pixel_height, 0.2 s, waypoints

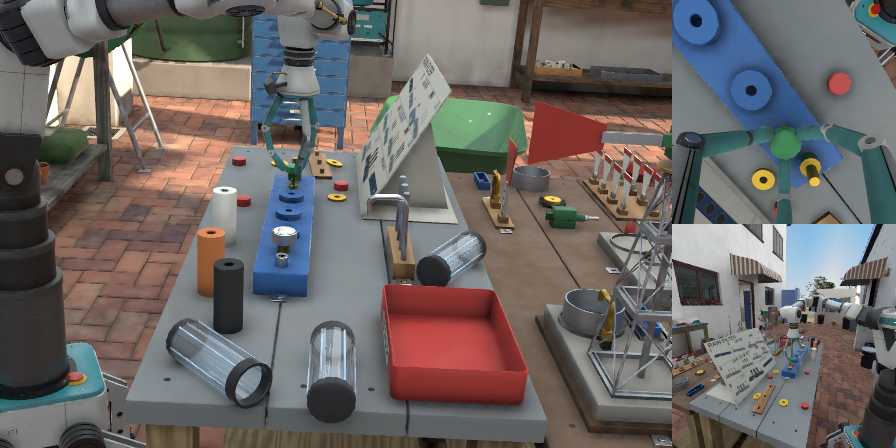R -56 488 1582, -1 100 0, -40 0 92, 28, tips 0 -18 199, 17 11 199, -19 12 200. Base. Camera 574, 2 36 93, 100 -6 0

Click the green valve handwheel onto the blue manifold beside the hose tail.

R293169078500500500485t500520493i472484488m529483487 B500500500
